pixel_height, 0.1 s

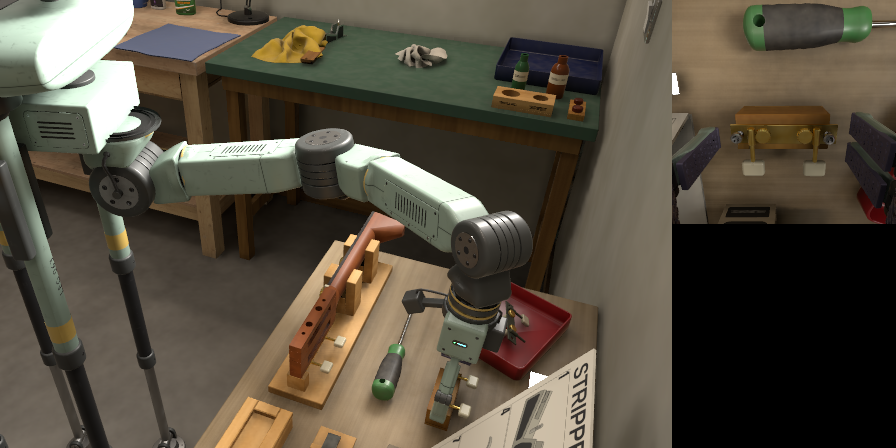R 172 643 551, -7 100 2, 38 1 93, 104. Base. Camera 689, 1 57 82, 100 -3 0

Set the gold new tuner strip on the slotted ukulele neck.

R446384043 B500500500
